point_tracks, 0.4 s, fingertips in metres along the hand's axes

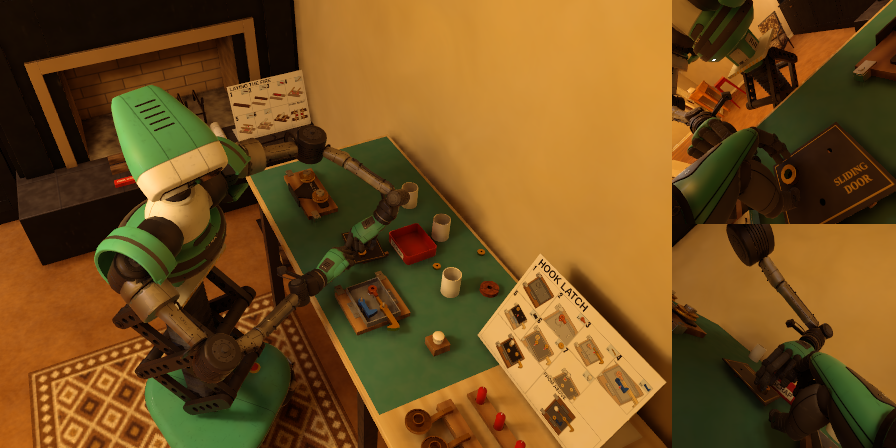R 29 115 1848, 50 13 86, 43 -90 -12, 20, tips 15 22 124, 15 71 125, 6 43 74, -10 40 66, -21 40 59. L 83 77 1911, 2 74 68, 96 -20 19, 42, tips 15 -19 124, 23 -75 126, 6 -75 126, -10 -41 66, -22 -39 60. Base. Camera 1389, -3 -74 -68
0: (324.1, 257.8, 1.745)
1: (341.6, 266.6, 1.850)
2: (347.3, 254.9, 1.845)
3 thumb: (0.015, 0.022, 0.124)
4 index: (0.015, 0.071, 0.125)
5 middle: (0.006, 0.043, 0.074)
6 ring: (-0.010, 0.040, 0.066)
7 little: (-0.021, 0.040, 0.059)
10: (361.6, 219.4, 1.830)
11: (370.5, 245.6, 1.917)
12: (351.9, 249.6, 1.905)
13 thumb: (0.015, -0.019, 0.124)
14 index: (0.023, -0.075, 0.126)
15 middle: (0.006, -0.075, 0.126)
16 ring: (-0.010, -0.041, 0.066)
17 little: (-0.022, -0.039, 0.060)
base: (0.000, 0.000, 0.000)

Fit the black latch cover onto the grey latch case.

0: (324.1, 257.8, 1.745)
1: (341.6, 266.7, 1.850)
2: (347.3, 254.9, 1.845)
4 index: (0.015, 0.072, 0.125)
5 middle: (0.006, 0.043, 0.073)
7 little: (-0.022, 0.040, 0.059)
10: (361.3, 222.0, 1.836)
11: (370.2, 247.9, 1.923)
12: (351.7, 252.0, 1.912)
17 little: (-0.021, -0.039, 0.060)
